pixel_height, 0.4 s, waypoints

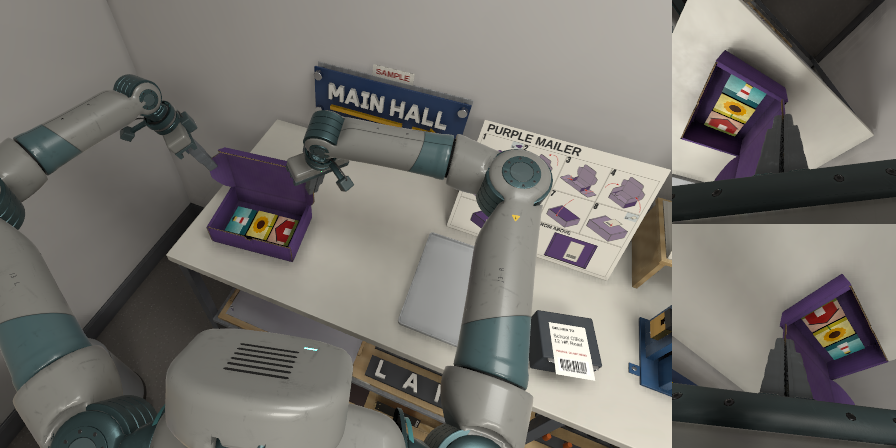R -53 746 685, -15 93 34, -88 3 -46, 2. L -316 747 765, 31 93 20, -47 -3 88, 2. Base. Camera 924, 1 79 61, 100 -1 0

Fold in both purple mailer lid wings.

R298189175502576503498 L217170176500424495498 B500500500
